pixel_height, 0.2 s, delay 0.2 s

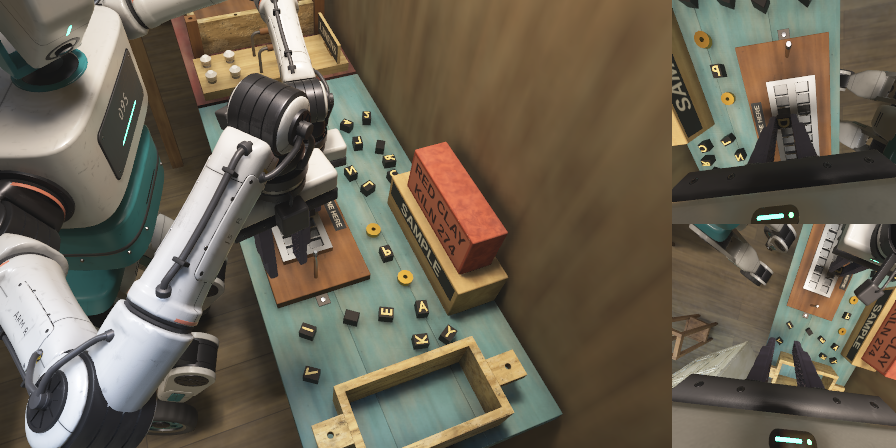R -53 577 345, 0 100 0, 86 0 51, 33. L -34 757 573, 0 100 2, -94 0 -35, 25. Base. Camera 845, 2 82 57, 100 -3 0

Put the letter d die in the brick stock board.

R284258268 L307210078499500500475 B500500500
